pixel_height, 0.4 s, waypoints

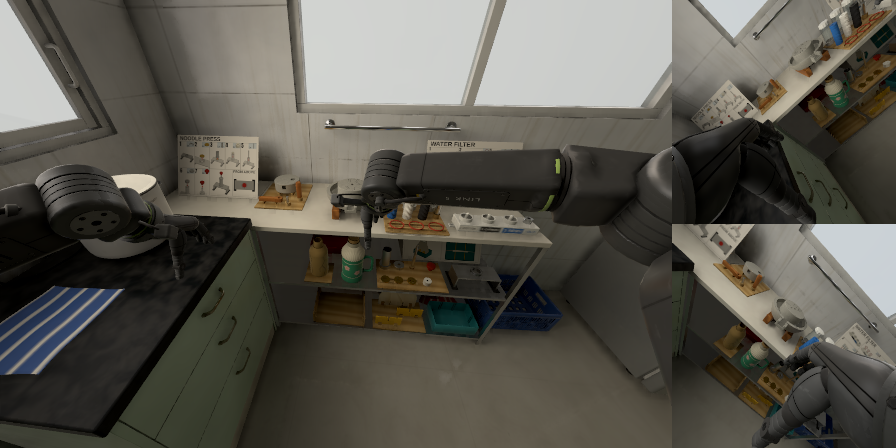R 74 320 424, 0 100 0, 8 0 100, 81, tips 13 -10 103, 18 89 104, 3 90 105, -11 90 102, -24 88 86. L -282 311 333, 0 100 0, -8 0 -100, 81, tips 13 10 103, 18 -89 104, 3 -90 105, -11 -90 102, -24 -88 86. Base. Camera 546, 0 57 82, 100 0 0

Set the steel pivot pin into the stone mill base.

R366231226500500500500 L195254235500500500500 B572505512
